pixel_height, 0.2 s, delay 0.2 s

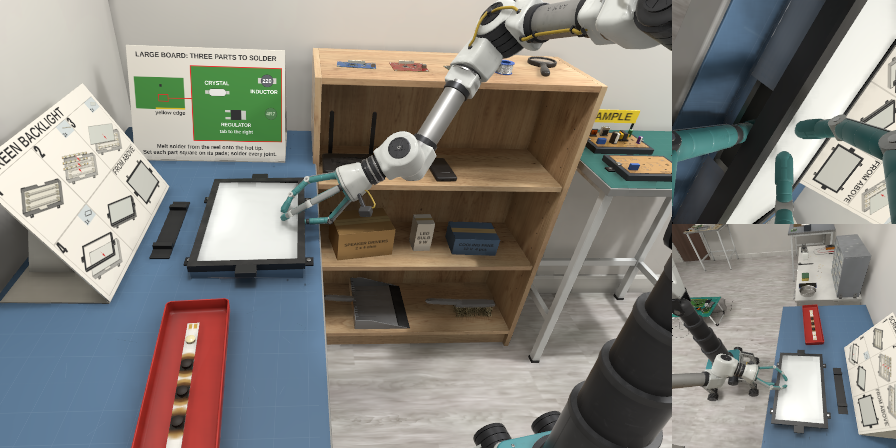R -80 581 873, -84 54 -5, -54 -84 -4, 23, tips 0 -19 200, 15 9 199, -15 9 199. Base. Camera 618, 3 56 82, 100 -5 0

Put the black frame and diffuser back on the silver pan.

R297215036500500500505t500497499i503502500m497502500 B500500500
